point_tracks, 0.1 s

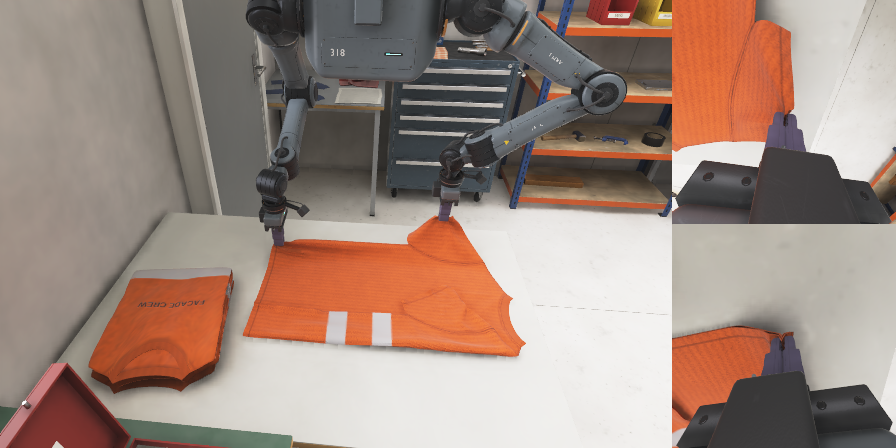R -173 50 1330, 1 77 63, 10 -63 77, 4. L 326 -24 1325, 0 77 63, 10 -63 77, 3. Base. Camera 869, 0 -81 -58
0: (274.1, 207.9, 1.254)
1: (277.3, 242.0, 1.320)
2: (278.9, 236.8, 1.339)
10: (449.2, 181.9, 1.249)
11: (442.4, 212.6, 1.334)
12: (443.1, 217.3, 1.316)
base: (0.000, 0.000, 0.000)

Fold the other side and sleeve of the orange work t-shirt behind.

0: (273.0, 208.1, 1.240)
1: (276.6, 241.5, 1.310)
2: (278.2, 236.2, 1.328)
10: (451.2, 179.9, 1.217)
11: (444.3, 210.6, 1.304)
12: (444.8, 215.0, 1.290)
